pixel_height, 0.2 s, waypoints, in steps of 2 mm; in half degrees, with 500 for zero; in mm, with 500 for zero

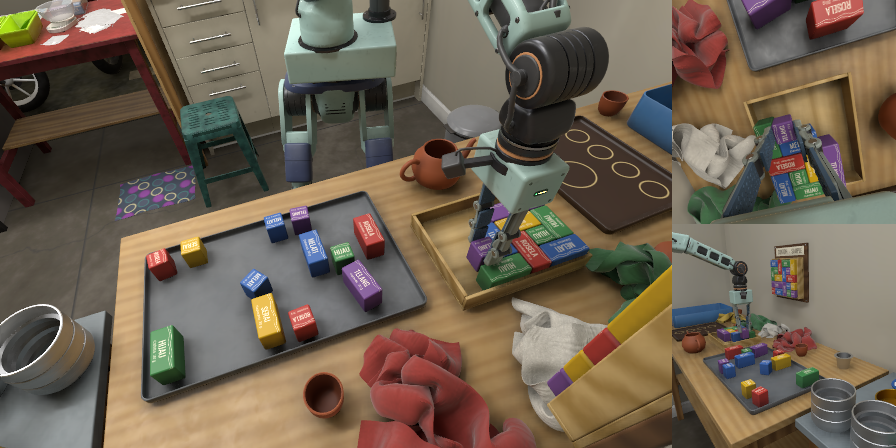R 199 472 355, -1 100 0, -31 0 95, 34. Camera 1352, -6 75 65, 100 8 0

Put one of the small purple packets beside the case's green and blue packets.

R486244437500500500496
